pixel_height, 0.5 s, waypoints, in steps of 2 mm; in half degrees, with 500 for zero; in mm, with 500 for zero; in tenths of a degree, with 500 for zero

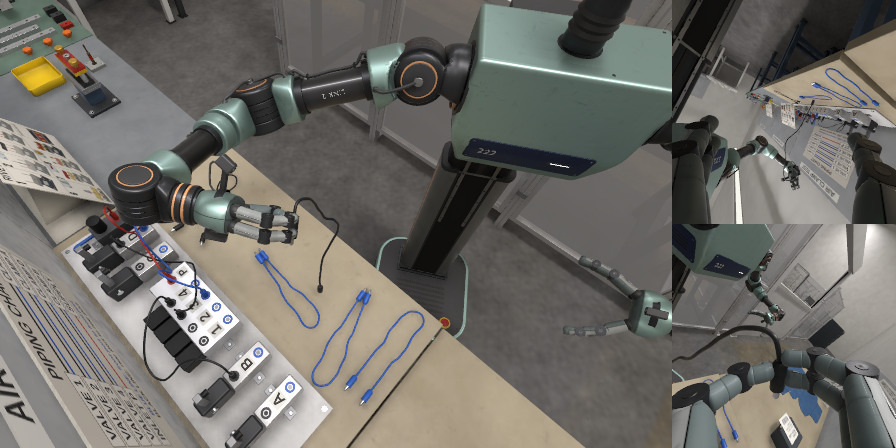R -47 474 276, 98 13 -14, 0 -71 -70, 5, tips 0 -17 129, 12 6 131, -12 6 133. L 523 719 258, -83 35 44, -31 36 -88, 126, tips 0 75 145, 12 -74 147, -12 -74 147. Base. Camera 1780, 2 86 51, 100 -2 0

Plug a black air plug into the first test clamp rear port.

R297225653500500500495t500516491i500488493m500484490 L579295531 B500500500
